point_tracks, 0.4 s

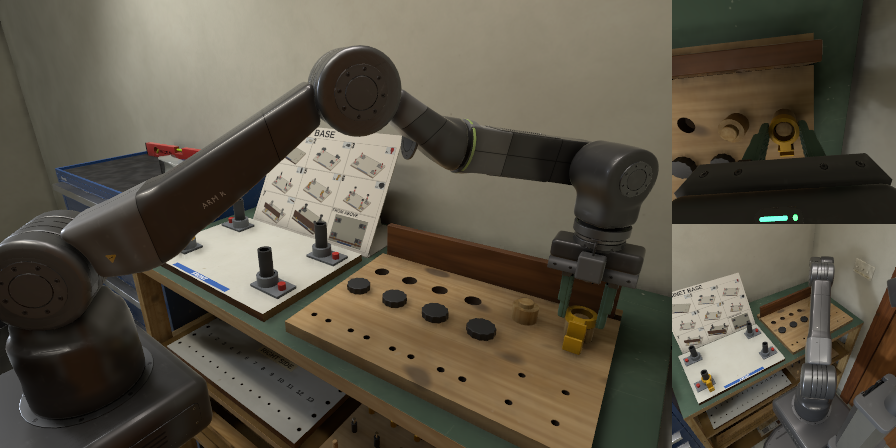R 380 138 635, 3 93 37, 78 21 -58, 41. Base. Camera 443, -4 -93 -37
0: (597.1, 241.9, 0.590)
1: (559.4, 306.1, 0.653)
2: (604.0, 319.3, 0.618)
base: (0.000, 0.000, 0.000)

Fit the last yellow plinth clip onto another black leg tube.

0: (576.4, 210.4, 0.584)
1: (543.9, 279.0, 0.644)
2: (580.7, 288.8, 0.615)
